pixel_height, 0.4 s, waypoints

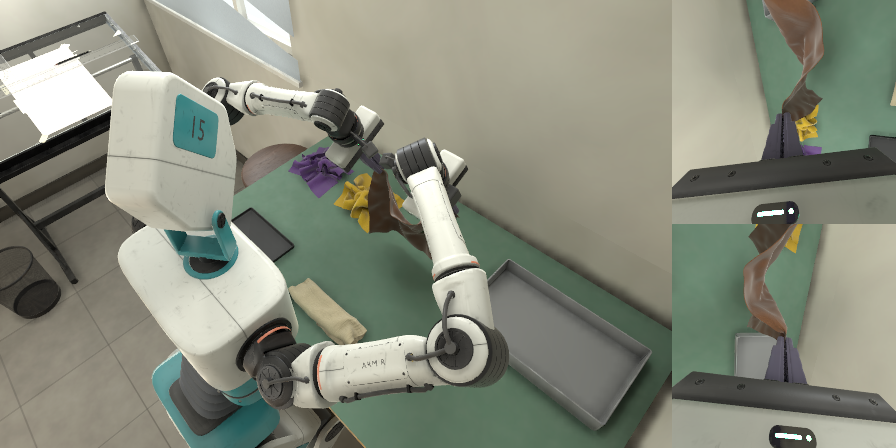R 192 694 614, 37 87 34, 63 -50 59, 3. L 48 694 767, 37 87 34, -64 50 -59, 2. Base. Camera 1025, -6 76 65, 100 7 0

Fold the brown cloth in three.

R450211330500500500501 L377165330500500500501 B500500500
